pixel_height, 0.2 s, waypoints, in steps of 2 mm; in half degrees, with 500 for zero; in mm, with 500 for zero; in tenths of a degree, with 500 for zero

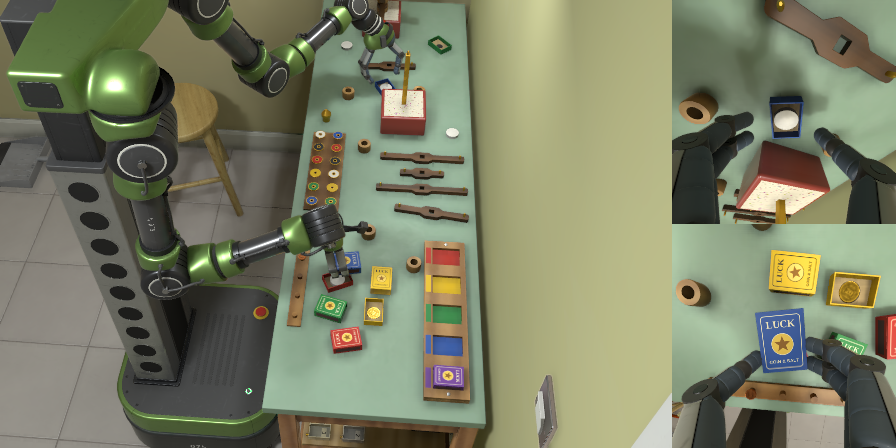R 3 1422 1054, 17 99 2, 10 0 -99, 43, tips 0 -31 145, 12 30 146, -12 30 146. L 135 1441 1750, 13 97 -19, 95 -6 31, 66, tips 0 42 145, 12 -41 147, -12 -41 147. Base. Camera 2259, 0 77 63, 100 0 0

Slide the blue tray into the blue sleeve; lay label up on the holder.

R338260418500500500485t500510498i500492499m500493499 L383073406496488506501t500500500i500500500m500499500 B500500500
